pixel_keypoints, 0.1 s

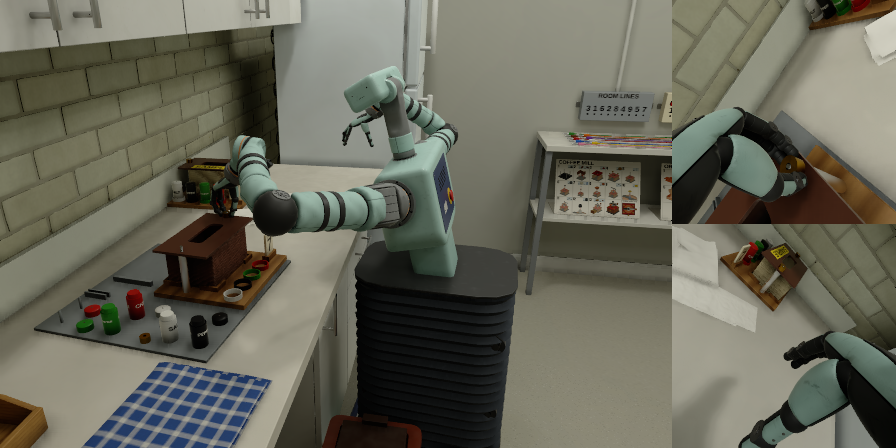R 79 -288 1878, 1 93 38, -95 -10 28, 81, tips 13 -10 103, 18 89 104, 3 90 105. L -291 -31 1398, 1 93 37, 89 15 -42, 16, tips 13 -25 104, 20 -52 105, 5 -55 105. Base. Camera 640, -1 -93 -38

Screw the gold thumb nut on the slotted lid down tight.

R521329500535380500508378500t500500500 L387416500394482503388481497t502484495i499507498m500507497 B500500500
